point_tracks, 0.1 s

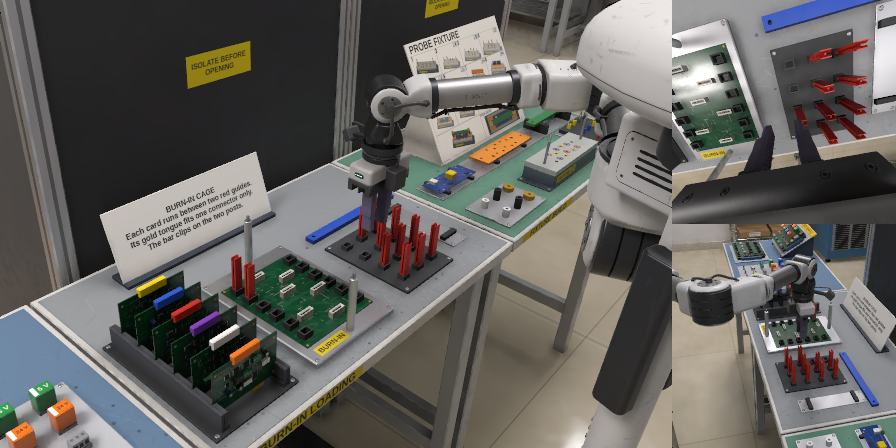R 69 -8 1206, -6 85 52, 65 -36 67, 29. Base. Camera 737, 5 -85 -52
0: (380.0, 157.0, 1.144)
1: (365.3, 223.5, 1.190)
2: (382.3, 213.7, 1.222)
base: (0.000, 0.000, 0.000)

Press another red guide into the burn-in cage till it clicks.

0: (393.6, 157.8, 1.160)
1: (378.9, 223.4, 1.206)
2: (395.3, 213.7, 1.238)
